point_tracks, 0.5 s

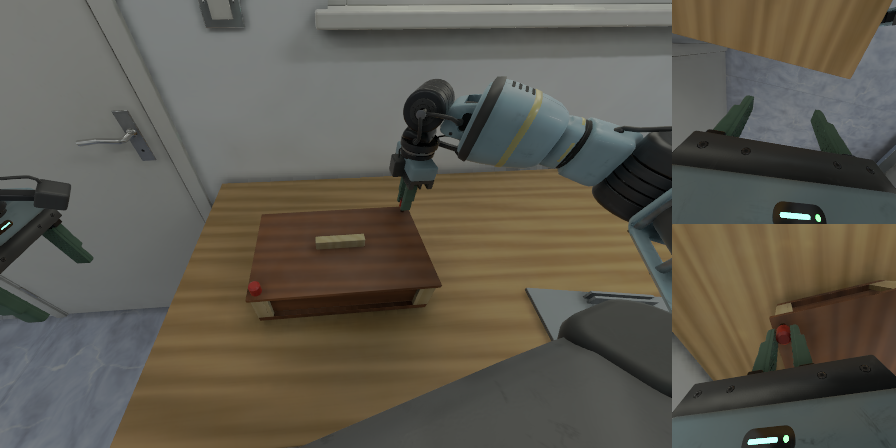R 157 -53 560, 0 71 71, 9 70 -71, 19. L -383 81 336, 0 71 70, 8 70 -71, 81. Base. Head -18 45. Camera 487, 0 -71 -71
0: (415.6, 152.4, 0.475)
1: (400.8, 194.8, 0.573)
2: (405.7, 205.6, 0.546)
10: (-35.1, 218.4, 0.252)
11: (27.7, 317.1, 0.301)
12: (81.4, 252.7, 0.372)
base: (0.000, 0.000, 0.000)
head: (-0.315, 0.788)

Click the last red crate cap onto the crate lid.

0: (414.8, 156.0, 0.480)
1: (401.3, 199.9, 0.572)
2: (403.7, 205.5, 0.558)
